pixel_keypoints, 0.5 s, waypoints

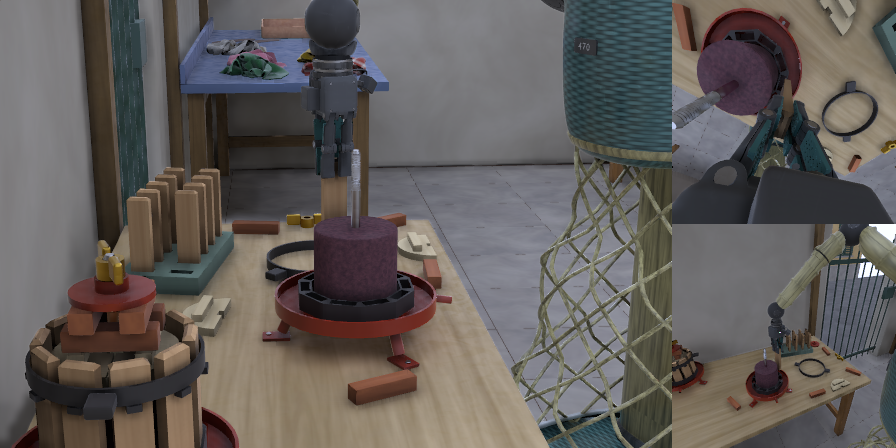R -4 -96 1617, 0 96 28, -37 -26 89, 13. Base. Camera 1363, 0 -96 -29

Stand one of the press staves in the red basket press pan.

R499318498501430502497425495 B500500500
